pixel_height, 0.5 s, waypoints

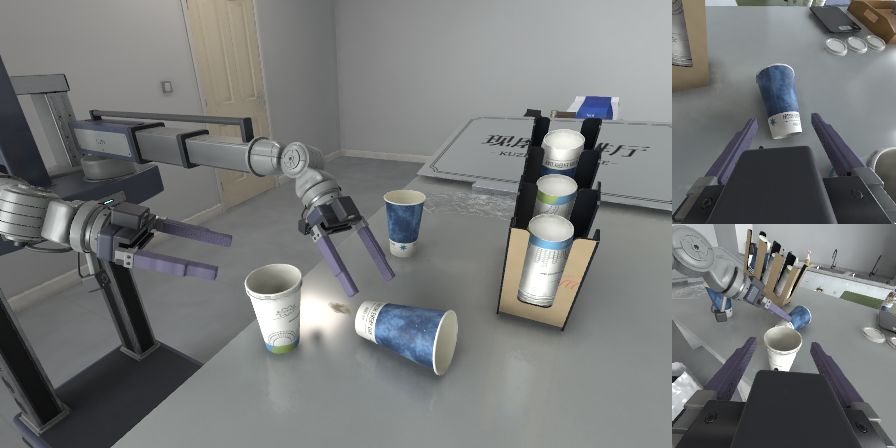R -181 239 435, 94 34 6, 6 0 -100, 80. L 38 313 467, 44 65 -62, -70 -19 -69, 80. Camera 406, -2 42 91, 100 5 0

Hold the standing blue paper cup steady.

R215253167 L374285084505497503500
